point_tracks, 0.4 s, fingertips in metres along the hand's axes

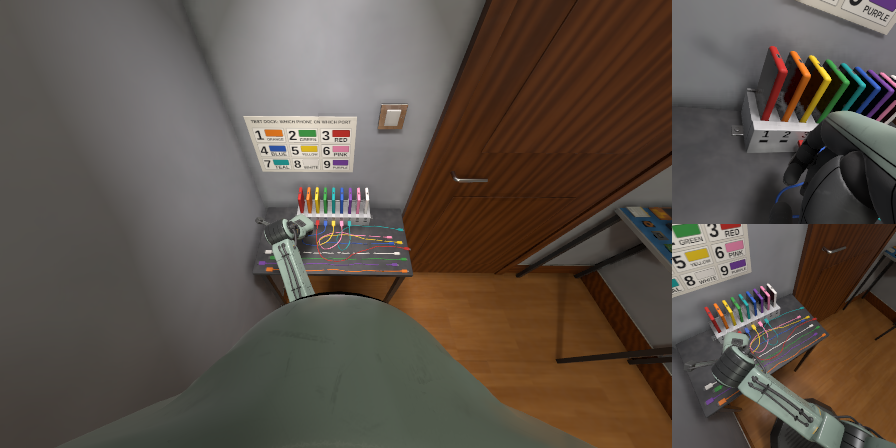R -164 47 931, -22 49 85, 57 -64 51, 10, tips 23 36 129, 23 77 131, 8 53 89, -13 49 79. Base. Camera 1644, 0 -58 -82
0: (297.8, 219.9, 0.830)
1: (293.2, 236.8, 0.923)
2: (298.0, 231.9, 0.939)
3 thumb: (0.023, 0.036, 0.129)
4 index: (0.023, 0.077, 0.131)
5 middle: (0.008, 0.053, 0.089)
6 ring: (-0.013, 0.049, 0.079)
base: (0.000, 0.000, 0.000)

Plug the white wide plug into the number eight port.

0: (292.1, 221.7, 0.827)
1: (288.0, 240.5, 0.915)
2: (291.2, 234.8, 0.933)
4 index: (0.023, 0.077, 0.130)
